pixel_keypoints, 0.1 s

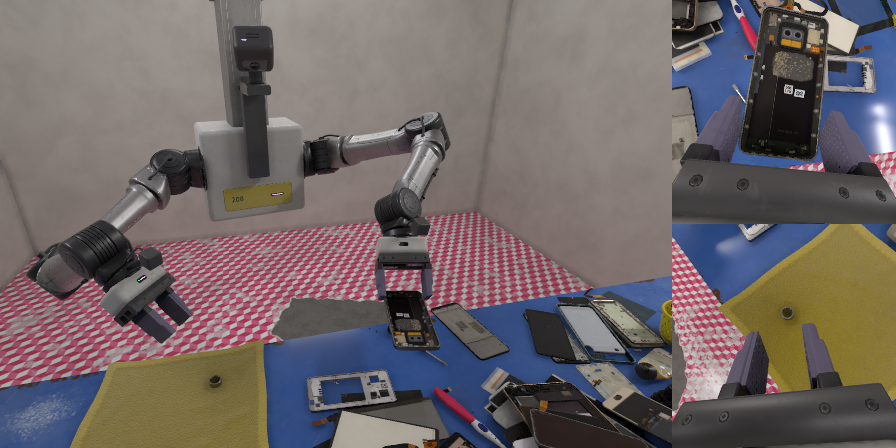R -272 166 638, 68 72 12, -27 39 -88, 36. L 130 129 725, 1 92 -39, -100 0 -2, 75. Base. Camera 538, 1 -91 -41

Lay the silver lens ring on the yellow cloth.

R284571500 L562517492552608484597600503
